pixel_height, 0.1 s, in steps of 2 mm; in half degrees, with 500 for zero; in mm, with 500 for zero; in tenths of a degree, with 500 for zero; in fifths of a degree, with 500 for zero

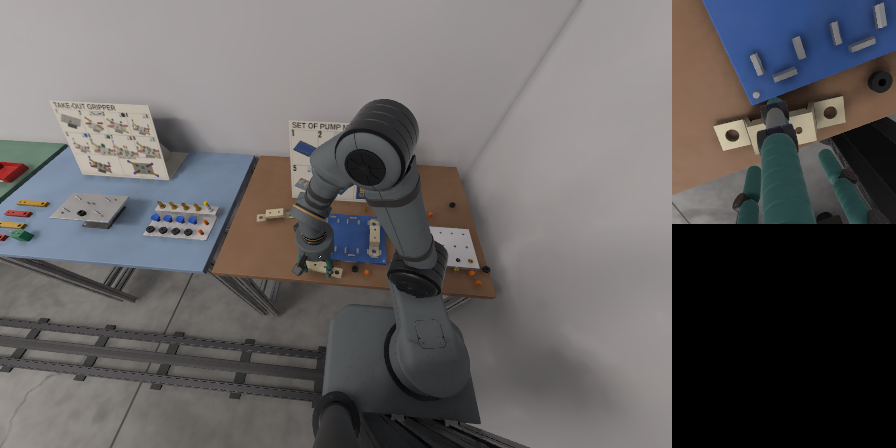R -56 686 297, 0 100 0, 96 0 29, 73. Base. Head 5 56. Camera 1586, 0 83 56, 100 0 0

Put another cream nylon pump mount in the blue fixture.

R318266444 B500500500
